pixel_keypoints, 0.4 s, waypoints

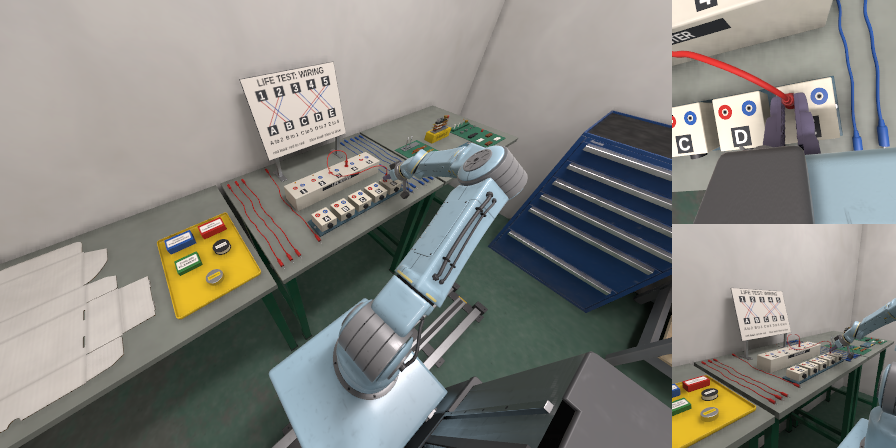R 215 -199 952, -41 4 91, 81 -45 39, 11. Base. Camera 1497, 0 -67 -74

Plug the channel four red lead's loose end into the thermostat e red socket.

R568422512547434513550431508 B500500500
